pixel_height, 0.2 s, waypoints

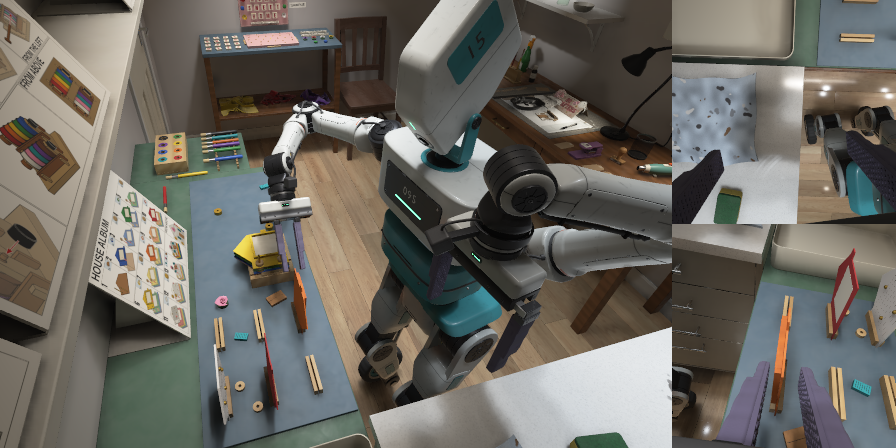R -85 759 714, 19 67 -72, -96 -4 -28, 31. L 203 509 367, 0 100 0, -45 0 89, 128. Base. Camera 912, 2 65 76, 100 -3 0

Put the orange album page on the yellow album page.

R293266151500500500500 L463323403 B500500500
